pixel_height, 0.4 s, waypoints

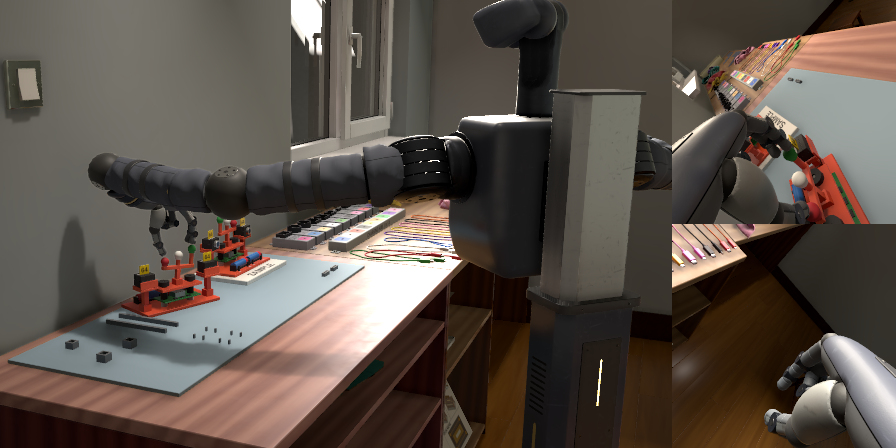R 623 339 2135, 9 100 -1, 23 -1 97, 13, tips 15 27 124, 15 66 126, 7 44 74, -10 40 66, -22 39 60. L -333 405 1670, 16 97 16, -68 23 -69, 55, tips 15 -12 124, 24 -82 125, 7 -82 125, -10 -41 66, -21 -39 59. Base. Camera 551, 0 21 98, 100 -2 0

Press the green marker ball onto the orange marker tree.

R566184211500500500499t500500500i500500500m500500500r500500500l500500500 L176245141499500502499t500500500i500500500m500500500r500500500l500500500 B500500500
